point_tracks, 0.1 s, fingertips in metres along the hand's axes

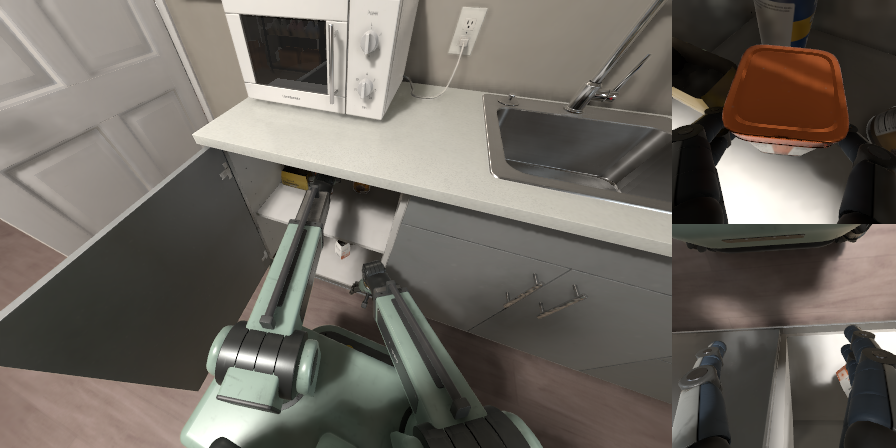R 135 285 889, 8 57 82, -93 -26 27, 126, tips 0 -75 146, 12 74 147, -12 74 147. L -52 -192 1001, -6 -18 98, 100 -6 5, 93, tips 0 56 146, 12 -54 147, -12 -54 147. Camera 1237, 0 -64 -77
0: (370.5, 284.5, 0.791)
1: (387.1, 301.4, 0.870)
2: (351.5, 288.6, 0.909)
3 thumb: (0.000, -0.075, 0.146)
4 index: (0.012, 0.074, 0.147)
5 middle: (-0.012, 0.074, 0.147)
10: (323.4, 179.8, 0.883)
11: (335.8, 179.5, 1.004)
12: (310.7, 180.7, 0.999)
13 thumb: (0.000, 0.056, 0.146)
14 index: (0.012, -0.054, 0.147)
15 middle: (-0.012, -0.054, 0.147)

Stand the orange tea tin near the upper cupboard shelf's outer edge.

10: (323.4, 179.8, 0.882)
11: (336.2, 179.4, 1.003)
12: (310.2, 180.6, 0.998)
13 thumb: (0.000, 0.058, 0.146)
14 index: (0.012, -0.056, 0.147)
15 middle: (-0.012, -0.056, 0.147)
